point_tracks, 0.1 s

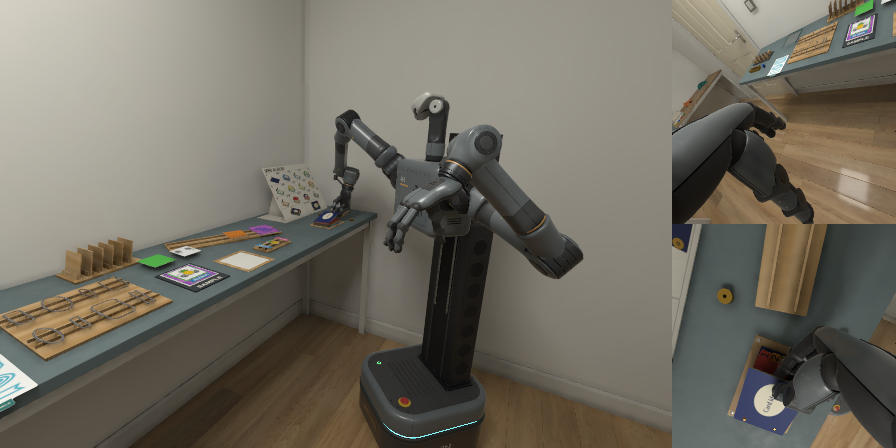R -17 -62 1728, -64 64 -42, 33 73 60, 2, tips 17 37 123, 24 56 124, 6 55 124, -14 43 56. L 167 33 691, -3 96 27, 95 -5 30, 96, tips 17 13 122, 29 -106 123, 6 -107 125, -18 -107 121. Base. Camera 1257, 3 -96 -27
0: (346.2, 197.1, 1.779)
1: (331.0, 209.5, 1.722)
2: (332.4, 212.7, 1.735)
3: (0.017, 0.037, 0.123)
4: (0.024, 0.056, 0.124)
5: (0.006, 0.055, 0.124)
6: (-0.014, 0.043, 0.056)
10: (421.2, 181.2, 0.659)
11: (439.4, 237.0, 0.709)
12: (390.1, 240.8, 0.674)
13: (0.017, 0.013, 0.122)
14: (0.029, -0.106, 0.123)
15: (0.006, -0.107, 0.125)
16: (-0.018, -0.107, 0.121)
base: (0.000, 0.000, 0.000)

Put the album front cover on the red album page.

0: (345.4, 194.5, 1.782)
1: (330.9, 208.0, 1.724)
2: (334.1, 213.2, 1.750)
3: (0.017, 0.027, 0.124)
4: (0.025, 0.065, 0.125)
5: (0.006, 0.066, 0.125)
6: (-0.014, 0.040, 0.062)
10: (421.3, 181.2, 0.659)
11: (439.5, 237.0, 0.709)
12: (390.2, 240.8, 0.674)
